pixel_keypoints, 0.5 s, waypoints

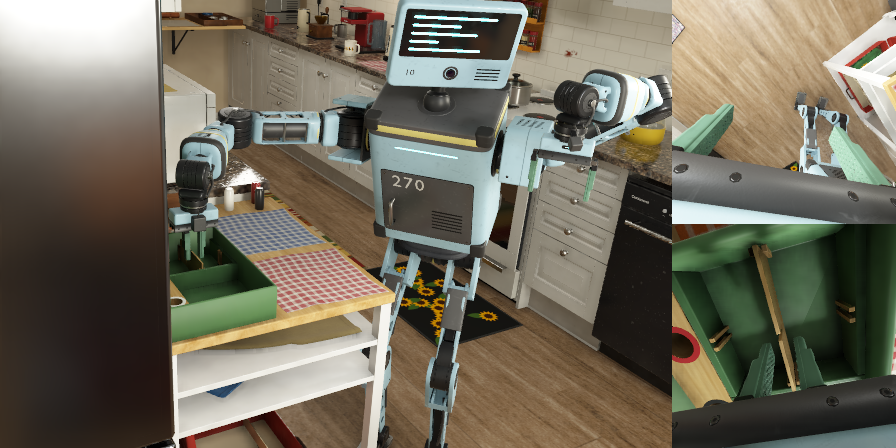R -355 73 1791, -7 92 38, 86 -14 49, 24. L 499 -75 1609, -6 92 39, -93 -20 32, 110. Base. Camera 848, 6 -92 -39

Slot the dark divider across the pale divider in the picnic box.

R356431494348500494364496495 L730372500 B500500500
